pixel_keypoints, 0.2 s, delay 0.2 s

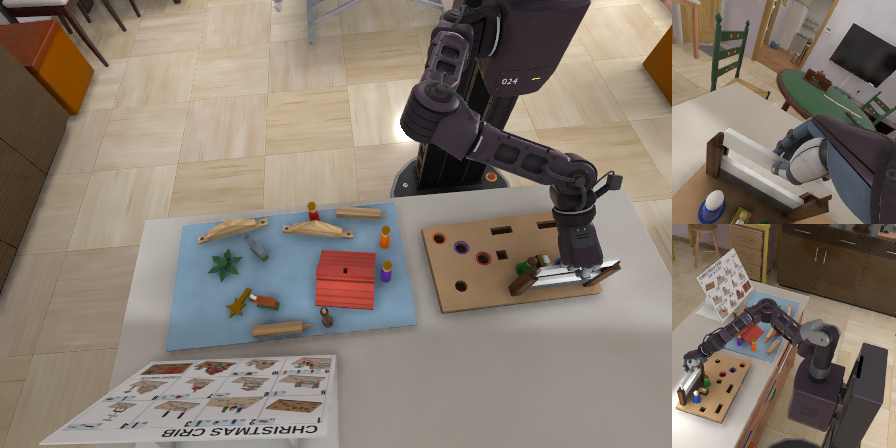R 477 78 722, 32 48 82, 7 85 -52, 3, tips 12 32 104, 20 47 105, 5 48 105, -9 36 47, -17 33 45. Base. Camera 1597, -7 -48 -87

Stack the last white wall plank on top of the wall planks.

R753521514736555510740567514t502520492i497490496m499490495r500500500l501500500 B500500500
